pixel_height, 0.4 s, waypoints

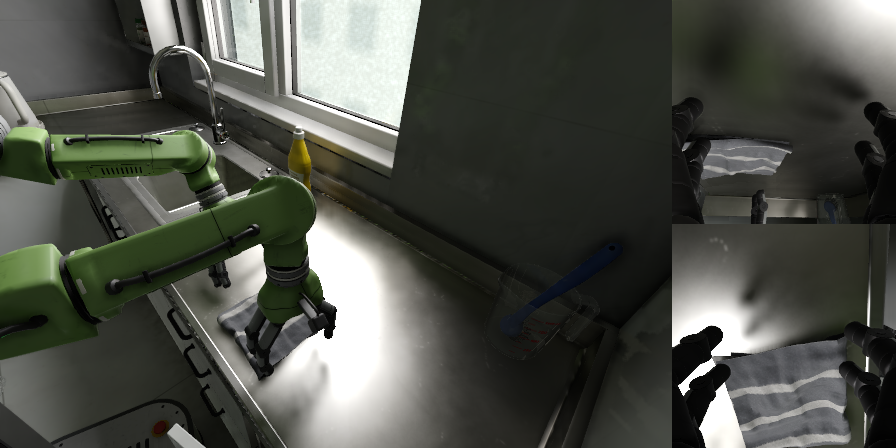R -46 463 304, 4 100 -6, -81 0 -59, 96, tips 18 -56 147, 18 56 147, -18 56 147, -18 -56 147. L -172 483 511, 41 87 -28, 56 -1 83, 126, tips 18 72 147, 18 -72 146, -18 -72 146, -18 72 146. Camera 513, 3 59 81, 100 -5 0

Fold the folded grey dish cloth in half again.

R295350022500502500501t500500500i500500500m500500500r500500500 L247261030i500500500m500500500r500500500
